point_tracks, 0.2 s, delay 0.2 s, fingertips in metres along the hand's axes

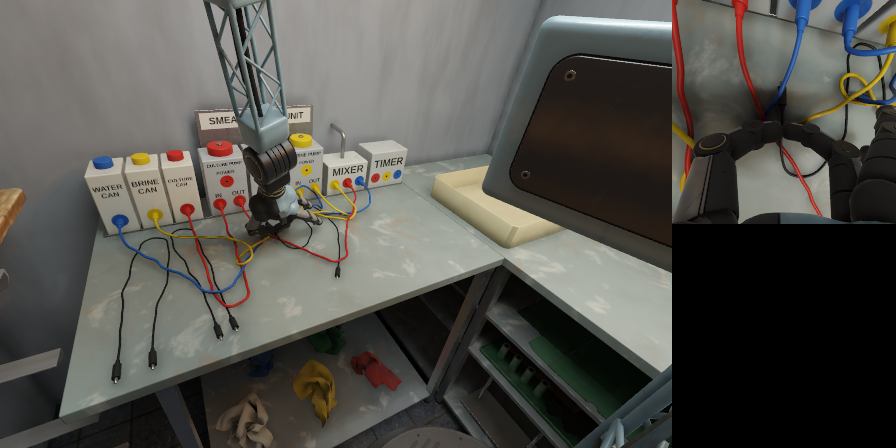R -168 16 861, -13 53 84, 87 -35 36, 0, tips 0 -12 159, 30 119 162, 0 6 162, -30 119 161. Camera 1332, 7 -82 -56
0: (272.4, 203.2, 0.761)
1: (270.6, 230.0, 0.858)
2: (277.4, 227.4, 0.865)
3 thumb: (0.000, -0.012, 0.159)
4 index: (0.030, 0.119, 0.162)
5 middle: (0.000, 0.006, 0.162)
6 ring: (-0.030, 0.119, 0.161)

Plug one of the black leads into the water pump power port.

0: (272.6, 203.3, 0.759)
1: (271.0, 230.2, 0.856)
2: (277.8, 227.5, 0.863)
3 thumb: (0.000, -0.005, 0.154)
4 index: (0.030, 0.107, 0.170)
5 middle: (0.000, -0.006, 0.154)
6 ring: (-0.030, 0.107, 0.170)
